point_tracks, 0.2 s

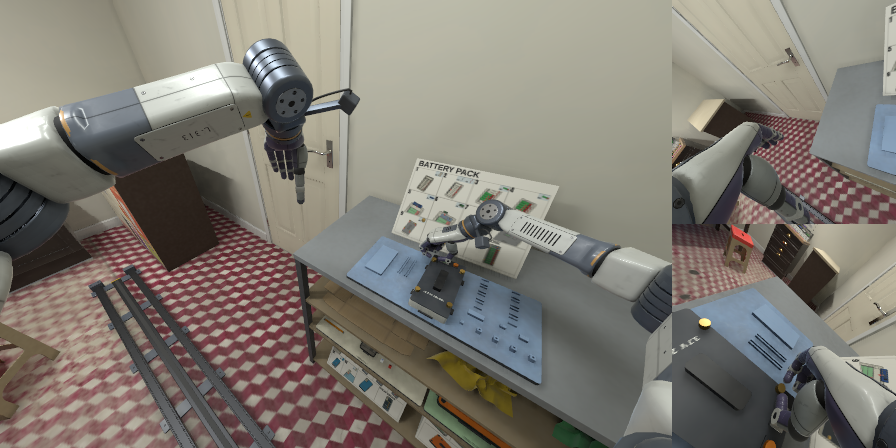R 318 114 725, 1 81 58, -86 -29 41, 7, tips 17 31 106, 18 63 108, 7 43 74, -10 41 64, -22 40 58. L -83 -85 488, 0 81 58, 23 57 -79, 96, tips 15 12 123, 21 -106 124, 4 -106 125, -13 -107 122, -28 -104 102. Base. Camera 557, 0 -81 -58
0: (443.2, 228.7, 0.656)
1: (437.6, 259.8, 0.719)
2: (428.7, 256.8, 0.731)
3: (0.017, 0.031, 0.106)
4: (0.018, 0.063, 0.108)
5: (0.007, 0.043, 0.074)
6: (-0.010, 0.041, 0.064)
7: (-0.022, 0.040, 0.058)
10: (290.5, 125.6, 0.418)
11: (299.5, 196.9, 0.443)
12: (294.6, 173.7, 0.534)
13: (0.015, 0.012, 0.123)
14: (0.021, -0.106, 0.124)
15: (0.004, -0.106, 0.125)
16: (-0.013, -0.107, 0.122)
17: (-0.028, -0.104, 0.102)
base: (0.000, 0.000, 0.000)

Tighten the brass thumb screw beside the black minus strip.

0: (442.5, 229.0, 0.656)
1: (436.6, 258.5, 0.726)
2: (428.2, 258.5, 0.726)
4: (0.017, 0.063, 0.108)
6: (-0.010, 0.040, 0.065)
7: (-0.021, 0.039, 0.059)
10: (290.4, 125.7, 0.419)
11: (299.4, 196.9, 0.443)
12: (294.5, 173.8, 0.535)
